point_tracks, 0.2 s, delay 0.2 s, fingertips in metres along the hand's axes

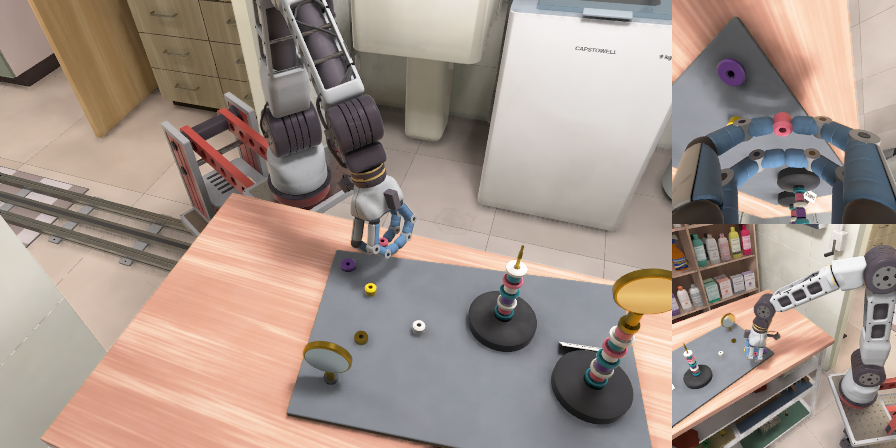R 100 46 924, 28 81 51, 72 -53 45, 15, tips 18 -16 131, 18 15 131, -18 6 127, -18 -6 127. Base. Camera 1607, -7 -70 -71
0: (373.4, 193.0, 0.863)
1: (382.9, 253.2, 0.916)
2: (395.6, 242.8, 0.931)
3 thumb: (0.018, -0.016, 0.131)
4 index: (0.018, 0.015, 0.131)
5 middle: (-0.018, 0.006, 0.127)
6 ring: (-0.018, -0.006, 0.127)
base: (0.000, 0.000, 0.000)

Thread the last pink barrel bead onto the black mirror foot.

0: (408.7, 179.5, 0.784)
1: (418.8, 244.1, 0.841)
2: (427.0, 237.8, 0.849)
3 thumb: (0.018, -0.008, 0.126)
4 index: (0.018, 0.001, 0.124)
5 middle: (-0.018, 0.002, 0.124)
6 ring: (-0.018, -0.002, 0.124)
